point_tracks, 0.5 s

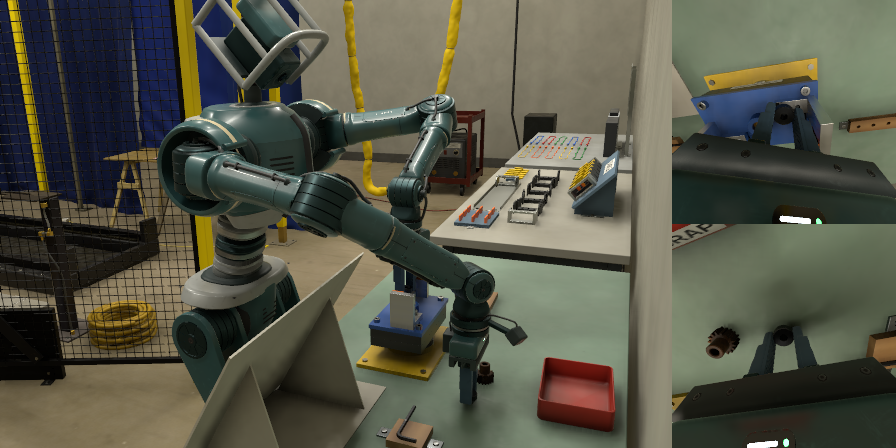R 237 301 1098, 3 96 27, -42 25 -87, 26. L 149 135 1314, 3 96 28, 73 -21 65, 25. Base. Camera 1434, -3 -96 -27
0: (469.1, 329.4, 1.066)
1: (470.2, 384.6, 1.118)
2: (464.3, 397.2, 1.078)
10: (404.4, 232.5, 1.281)
11: (411.1, 283.1, 1.329)
12: (397.3, 288.9, 1.299)
base: (0.000, 0.000, 0.000)

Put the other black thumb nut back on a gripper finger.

0: (469.3, 329.5, 1.066)
1: (468.7, 388.1, 1.107)
2: (466.1, 393.7, 1.089)
10: (405.2, 230.2, 1.280)
11: (409.6, 283.9, 1.312)
12: (400.1, 284.1, 1.312)
